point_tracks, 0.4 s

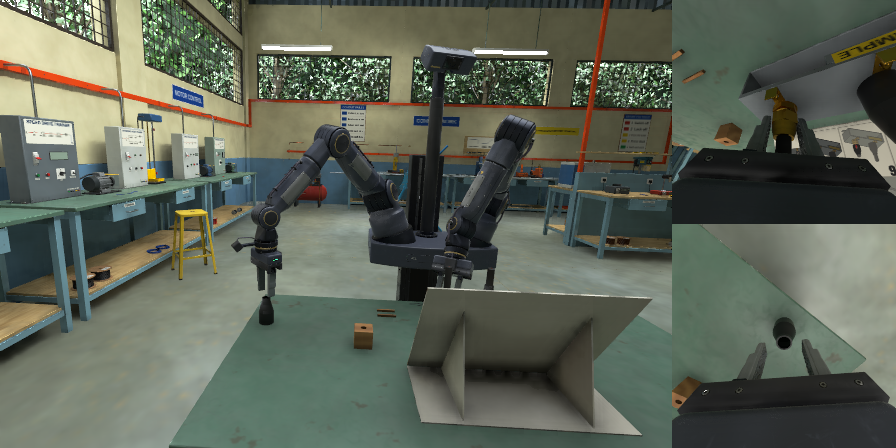R -209 196 1082, -3 98 19, -63 -17 76, 50. L 322 219 1059, -28 93 -23, 85 13 -51, 37. Base. Camera 515, 3 -98 -19
0: (265.0, 249.7, 1.059)
1: (271.0, 292.1, 1.055)
2: (259.8, 284.9, 1.109)
10: (453.2, 258.7, 1.087)
11: (454.7, 300.0, 1.045)
12: (435.2, 295.4, 1.074)
base: (0.000, 0.000, 0.000)

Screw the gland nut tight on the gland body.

0: (265.1, 249.7, 1.059)
1: (271.1, 292.1, 1.055)
2: (259.8, 284.9, 1.108)
10: (448.8, 257.8, 1.092)
11: (456.4, 299.3, 1.048)
12: (433.1, 295.6, 1.069)
